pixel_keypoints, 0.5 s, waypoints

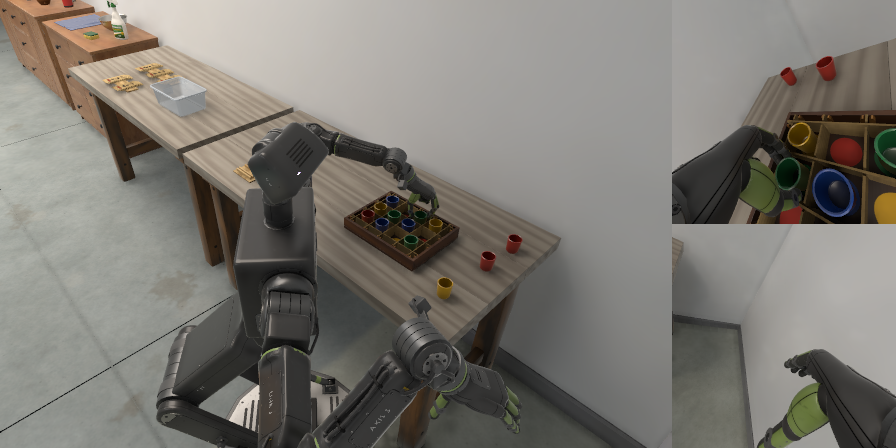R 221 310 771, 0 79 62, 100 -3 4, 96, tips 15 -12 123, 21 106 124, 4 106 125, -13 107 122, -28 104 102. L 288 -34 1578, -1 79 61, -100 -3 2, 41, tips 16 -17 125, 24 -73 126, 6 -72 126, -10 -42 57, -22 -41 53. Base. Camera 1012, 0 -79 -62

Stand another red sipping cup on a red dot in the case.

R646713500 L590433491570477491600479491t500516499i500477499m500474499r500502507l500501505 B500500500
